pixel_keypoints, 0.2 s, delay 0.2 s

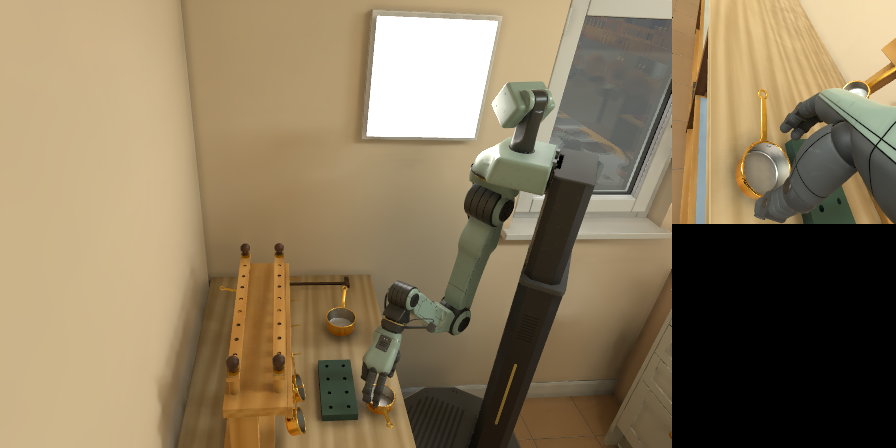R 127 452 1361, -5 86 51, -51 42 -75, 95, tips 20 -1 149, 31 113 150, 8 113 150, -13 48 79. Base. Camera 1147, 5 -86 -51

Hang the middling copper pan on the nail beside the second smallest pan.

R549695503553721504534764500i500500500m500500500r500500500 B500500500
